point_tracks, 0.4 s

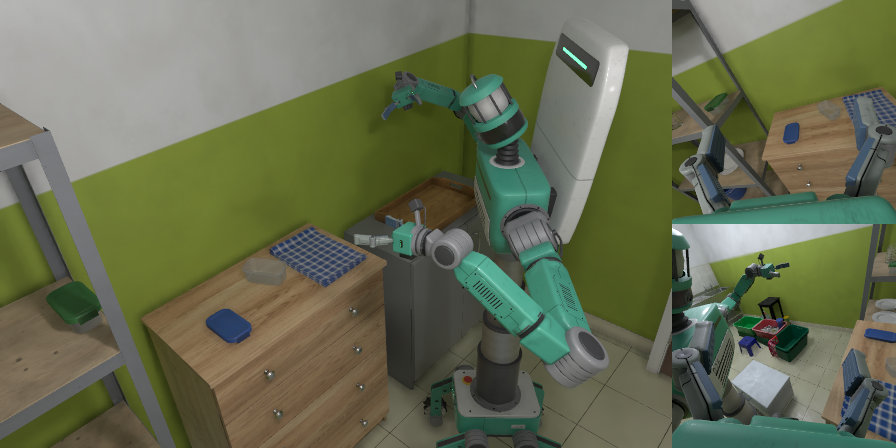R 227 -398 1819, -18 62 -76, -85 29 44, 116. L 85 12 1272, -79 -20 58, 62 -33 71, 116. Base. Camera 2128, -9 -85 -52
0: (402.9, 94.4, 1.911)
1: (417.9, 101.3, 1.789)
2: (382.8, 116.6, 1.850)
10: (412.7, 238.4, 1.202)
11: (385.0, 218.7, 1.320)
12: (353.4, 237.6, 1.223)
base: (0.000, 0.000, 0.000)

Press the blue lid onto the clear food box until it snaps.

0: (401.3, 96.8, 1.919)
1: (417.0, 109.8, 1.809)
2: (379.9, 118.3, 1.859)
10: (412.8, 238.2, 1.201)
11: (385.1, 218.5, 1.320)
12: (353.5, 237.3, 1.223)
